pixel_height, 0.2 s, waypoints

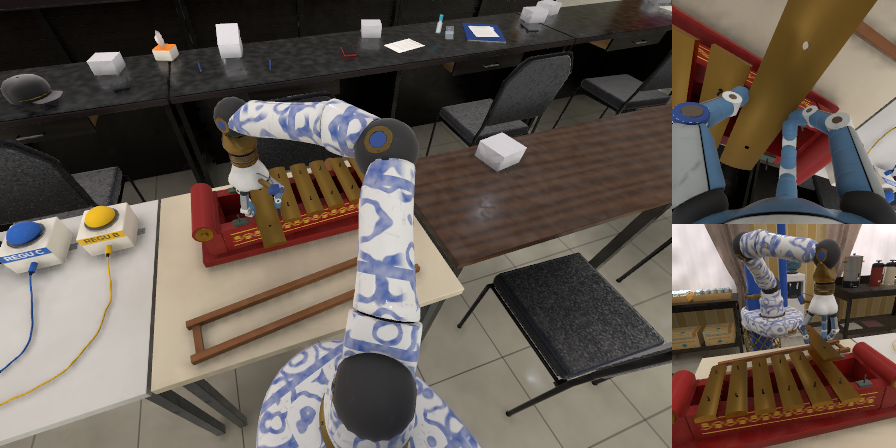R -201 570 555, 0 100 -2, -94 -1 -33, 35, tips 0 -51 146, 6 12 141, -5 12 141. Base. Camera 754, 0 75 66, 100 0 0

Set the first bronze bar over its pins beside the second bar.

R240198187502502500485t500537490i480480481m520480481 B500500500
